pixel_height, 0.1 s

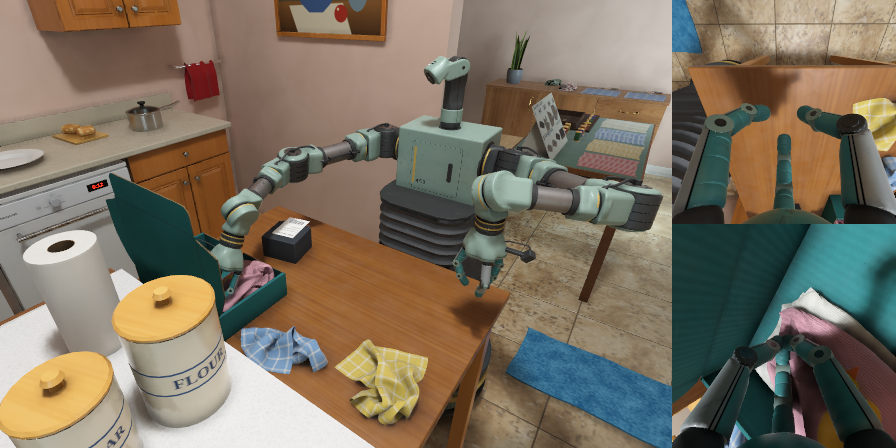R -325 672 787, -31 86 -41, 52 52 68, 0, tips 0 -7 150, 6 0 148, -4 1 147. L 321 581 726, 1 100 0, -13 0 -99, 36, tips 0 26 146, 23 -13 147, -23 -13 147. Base. Camera 710, -1 50 87, 100 1 0

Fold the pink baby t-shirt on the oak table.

R213294052500500500554t500536472i460480460m536481464 L476283129500500500501t500500500i501499500m500500500 B500500500
